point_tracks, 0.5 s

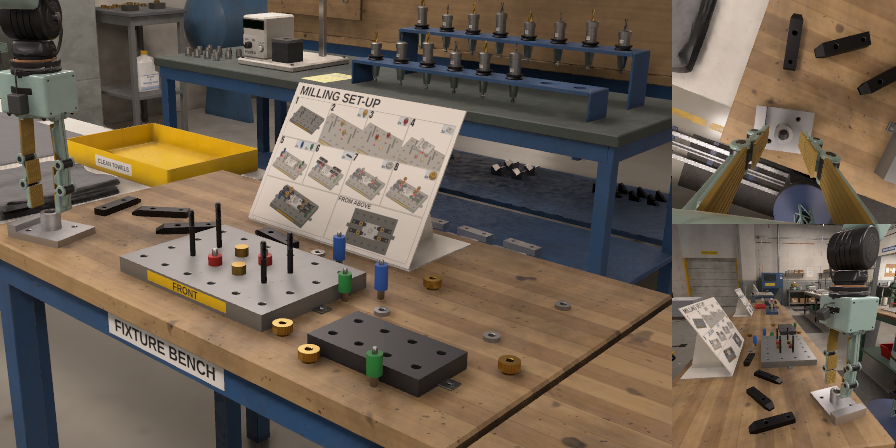R -549 -53 1735, -1 95 32, 88 16 -45, 60. Camera 1436, 1 -95 -32
0: (41.7, 134.1, 1.697)
1: (32.6, 192.6, 1.753)
2: (63.2, 198.5, 1.717)

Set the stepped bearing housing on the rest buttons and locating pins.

0: (43.2, 148.3, 1.706)
1: (34.1, 206.1, 1.762)
2: (64.6, 212.2, 1.726)
